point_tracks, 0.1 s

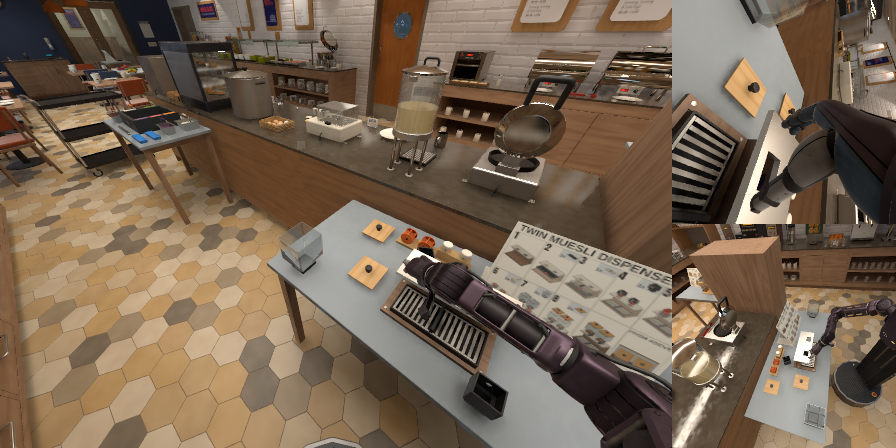R 238 157 633, 43 48 77, -56 -53 64, 80, tips 12 -7 104, 20 85 105, 6 85 105, -9 34 55, -18 33 49. Base. Head 10 41. Camera 720, 0 -76 -65
0: (412.3, 264.5, 0.541)
1: (434.2, 291.5, 0.601)
2: (405.8, 267.0, 0.665)
3: (0.012, -0.007, 0.104)
4: (0.020, 0.085, 0.105)
5: (0.006, 0.085, 0.105)
6: (-0.009, 0.034, 0.055)
7: (-0.018, 0.033, 0.049)
base: (0.000, 0.000, 0.000)
head: (0.170, 0.707)

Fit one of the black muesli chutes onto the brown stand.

0: (412.0, 248.0, 0.565)
1: (429.4, 280.8, 0.620)
2: (405.8, 255.8, 0.687)
3: (0.013, -0.007, 0.104)
4: (0.020, 0.086, 0.106)
5: (0.005, 0.086, 0.105)
